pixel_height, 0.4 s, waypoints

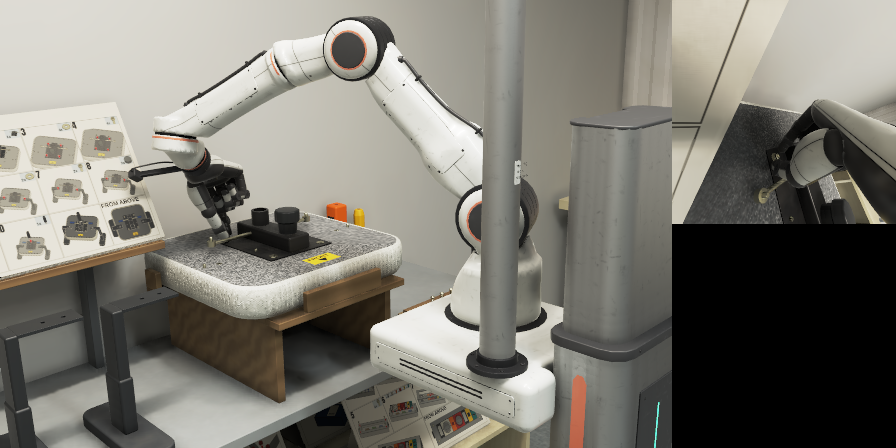R -257 470 1646, 28 96 10, 4 -11 99, 6, tips 21 47 176, 23 85 178, 9 63 94, -14 59 84, -31 58 76. Base. Camera 748, -1 27 96, 100 3 0

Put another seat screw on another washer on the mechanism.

R225216307500500500499t500499500i499500500m500498506r500498506l500498504 B500500500
